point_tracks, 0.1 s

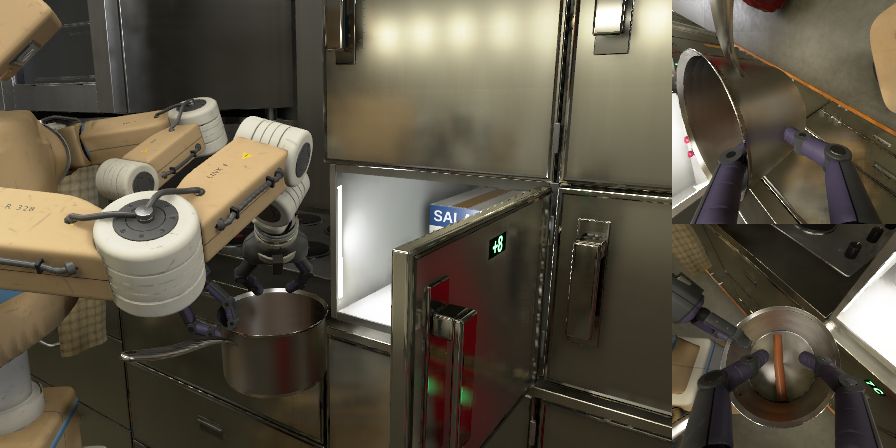R -98 100 909, -10 60 80, 99 -5 16, 34, tips 0 -26 146, 0 25 146. L -186 184 960, 59 81 6, -78 55 28, 0, tips 0 7 144, 0 -9 145. Camera 1275, -1 -97 -23
0: (274.8, 243.2, 0.813)
1: (256.5, 287.2, 0.904)
2: (290.5, 284.9, 0.913)
3: (0.000, -0.026, 0.146)
4: (0.000, 0.025, 0.146)
10: (180.7, 275.5, 0.953)
11: (219.8, 335.6, 0.963)
12: (228.5, 329.7, 0.958)
13: (0.000, 0.007, 0.144)
14: (0.000, -0.009, 0.145)

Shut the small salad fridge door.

0: (274.5, 230.0, 0.808)
1: (256.0, 275.7, 0.899)
2: (290.4, 273.5, 0.908)
10: (179.5, 264.0, 0.949)
11: (219.5, 323.9, 0.959)
12: (228.1, 317.8, 0.953)
13: (0.000, -0.017, 0.130)
14: (0.000, 0.025, 0.123)
